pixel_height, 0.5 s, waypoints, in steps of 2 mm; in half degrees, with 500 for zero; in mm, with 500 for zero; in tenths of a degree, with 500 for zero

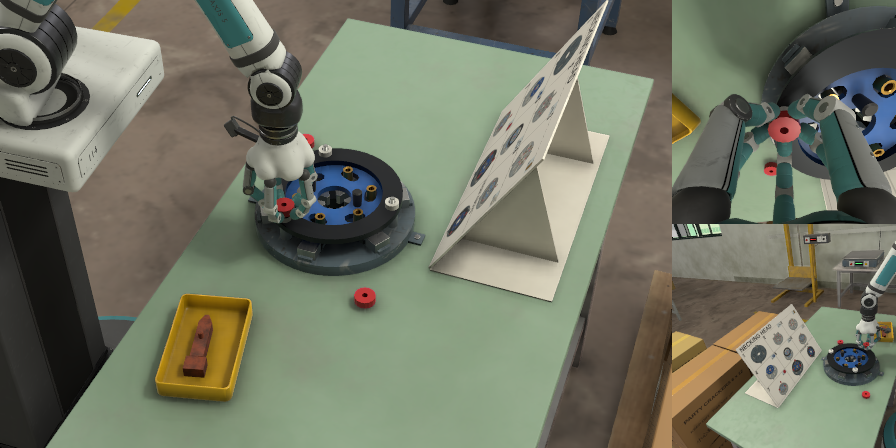R -110 1218 1354, 0 100 0, 100 0 -2, 27, tips 0 -21 146, 20 -7 146, 13 18 146, -12 18 146, -20 -7 146. Base. Camera 2108, -1 68 73, 100 2 0

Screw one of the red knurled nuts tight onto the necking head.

R283205445500618500485t500515492i479509487m488481488r512480487l522508486 B500500500
